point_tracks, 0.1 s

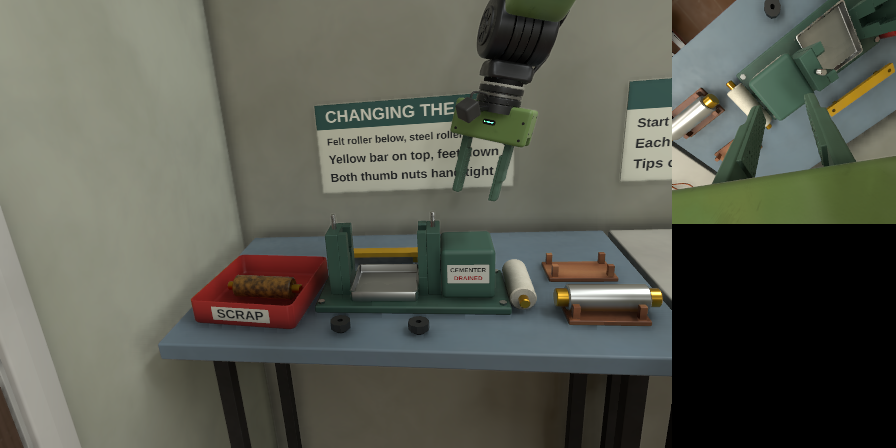R 218 -47 776, -16 94 31, -84 -29 45, 46. Base. Camera 411, -9 -94 -33
0: (493.4, 116.2, 0.739)
1: (494.8, 198.8, 0.761)
2: (453.7, 187.7, 0.791)
base: (0.000, 0.000, 0.000)

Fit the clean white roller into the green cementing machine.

0: (523.0, 131.1, 0.742)
1: (524.4, 212.5, 0.767)
2: (481.1, 202.3, 0.788)
